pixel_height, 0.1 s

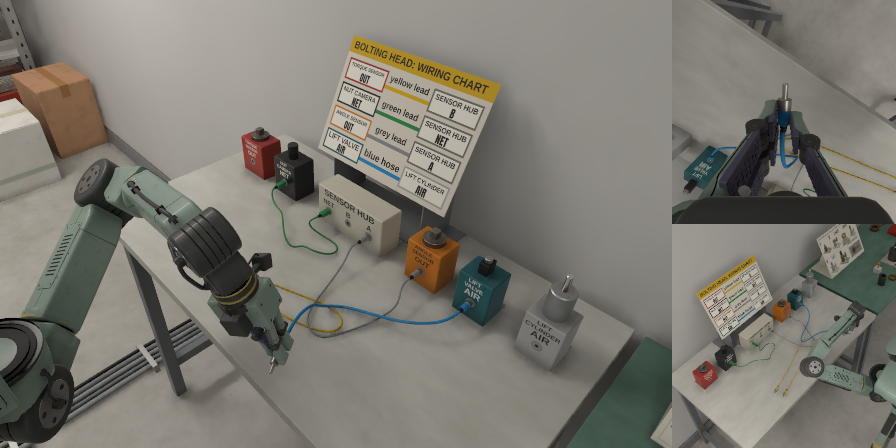R -91 643 498, 29 95 7, -92 26 30, 12. Base. Camera 801, 0 62 78, 100 -1 0

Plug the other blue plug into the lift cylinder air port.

R277345156500500500488 B541496487
